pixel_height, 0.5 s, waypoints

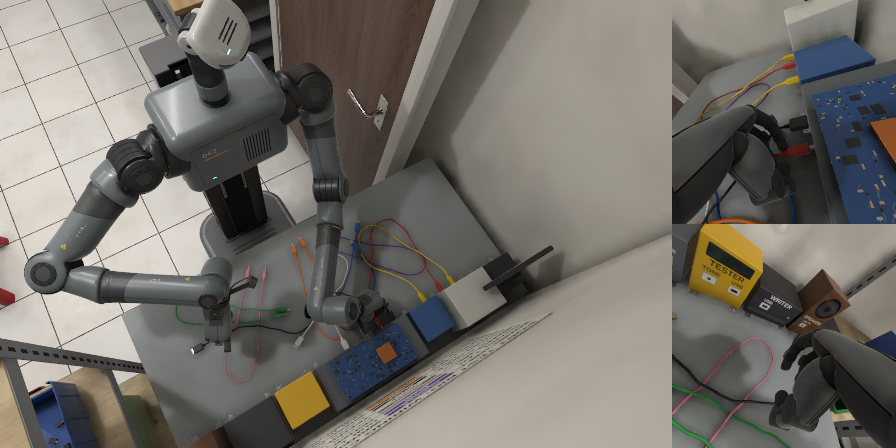R -212 1245 153, -9 100 -2, 1 -2 -100, 16, tips 17 24 108, 26 69 109, 6 44 75, -13 40 67. L 206 1312 210, 15 96 -25, -67 -9 -74, 4, tips 17 -32 108, 25 -60 109, 6 -44 75, -13 -40 67. Base. Camera 1342, 7 93 36, 100 -7 0

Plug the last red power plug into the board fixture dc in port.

R224330097t500500500i500500500m500500500r500500499 L372315029500500500496t500494500i500506500m500500500r500500500 B500500500
